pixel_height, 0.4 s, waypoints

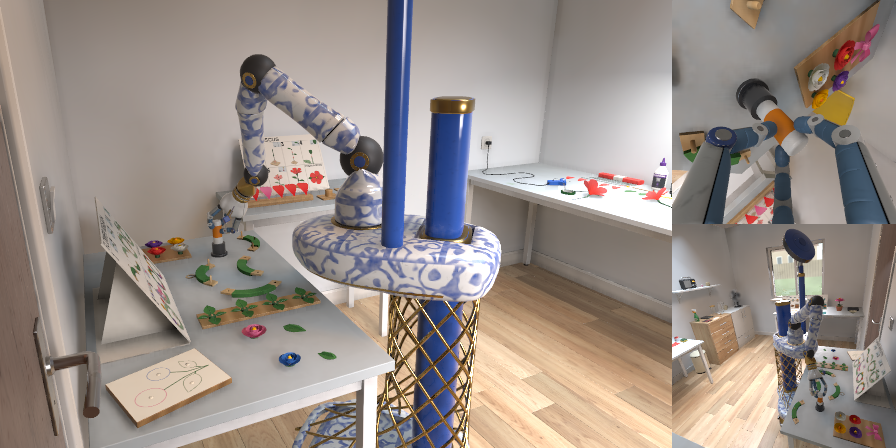R -383 494 1549, -57 76 33, -63 -65 42, 26, tips 0 -17 145, 21 9 146, -21 9 146. Base. Camera 595, 0 30 95, 100 0 0

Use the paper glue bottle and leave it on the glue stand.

R218225100500500500506t500496500i503502500m497502500 B500500500
